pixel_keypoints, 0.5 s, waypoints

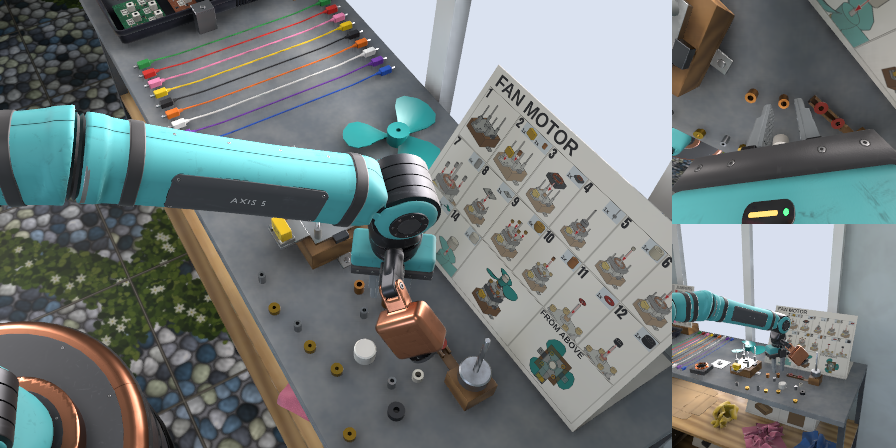R 78 97 1018, 0 58 81, 99 9 -6, 30. Camera 926, 0 -58 -81

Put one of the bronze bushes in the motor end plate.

R556540517533604516567608515
